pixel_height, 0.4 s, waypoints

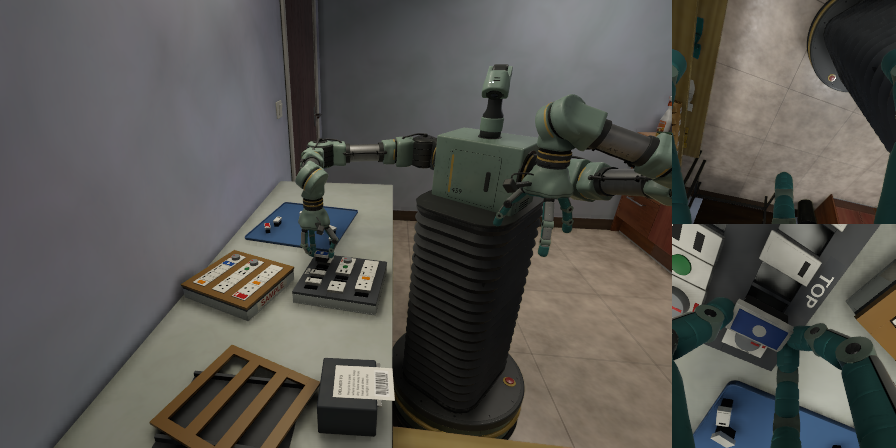R -71 568 999, 1 100 -1, -97 1 26, 29, tips 0 -48 148, 6 7 146, -6 7 146. L 428 363 716, 0 100 0, -70 0 72, 142, tips 0 82 147, 71 -41 147, -71 -41 147. Base. Camera 658, -1 43 90, 100 1 0

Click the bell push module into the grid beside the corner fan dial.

R315255075500501500486t500522496i489488491m511488491 L534231295 B500500500
